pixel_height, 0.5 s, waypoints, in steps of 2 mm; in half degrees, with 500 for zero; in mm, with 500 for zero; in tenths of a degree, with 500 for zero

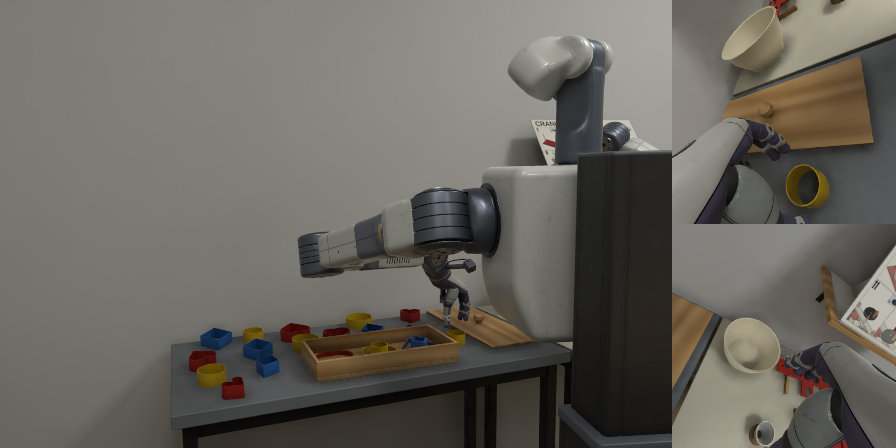R 655 140 1362, 0 100 0, -6 0 100, 96, tips 15 -12 123, 21 106 124, 4 106 125, -13 107 122, -28 104 102. L 312 413 1333, -1 100 -1, -67 -1 -74, 69, tips 15 -5 124, 24 -89 126, 7 -89 126, -10 -40 66, -21 -39 60. Base. Camera 1281, 0 11 99, 100 3 0

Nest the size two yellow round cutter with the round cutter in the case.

R578213571 L455318433501501499501t500500500i500500500m500499500r500500500l500500500 B500500500
